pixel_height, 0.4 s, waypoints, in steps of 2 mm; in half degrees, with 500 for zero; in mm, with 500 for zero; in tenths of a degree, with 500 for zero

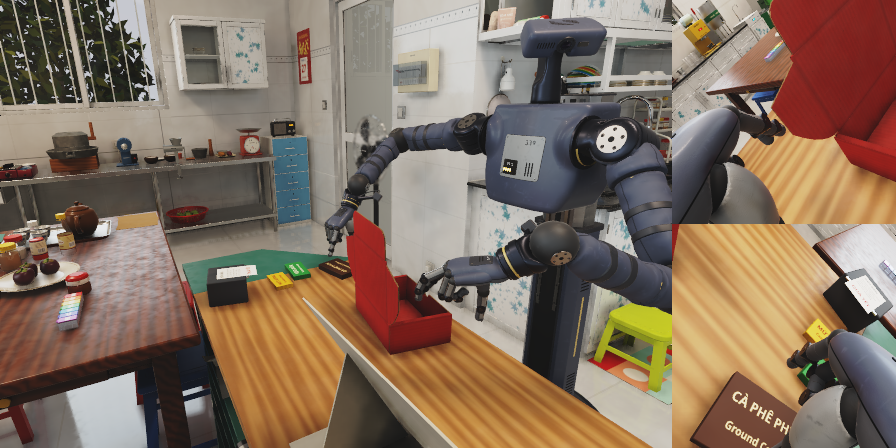R 6 473 1276, 2 100 -3, -73 0 -68, 65, tips 15 -8 124, 15 101 125, 7 44 74, -9 40 66, -21 39 60. L 208 388 720, -26 94 20, 91 31 -27, 96, tips 15 12 123, 24 -106 124, 6 -107 125, -10 -40 66, -21 -39 60. Base. Camera 1299, -1 29 96, 100 3 0

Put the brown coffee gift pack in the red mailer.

R338246414504506503499t500500500i500500500m500500501r499500500l500500500 L449303456i500499500m501499500r500500499l500500499
